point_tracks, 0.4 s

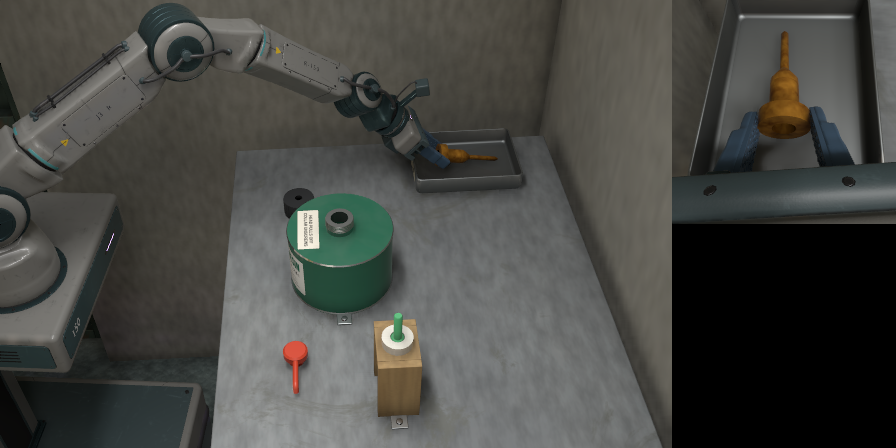R 198 -137 1547, 72 42 56, 17 67 -72, 43. Camera 993, -3 -73 -68
0: (395.7, 122.2, 1.480)
1: (433.4, 142.7, 1.569)
2: (442.0, 162.3, 1.524)

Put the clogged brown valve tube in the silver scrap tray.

0: (394.7, 124.9, 1.483)
1: (432.5, 145.6, 1.572)
2: (440.7, 164.5, 1.528)
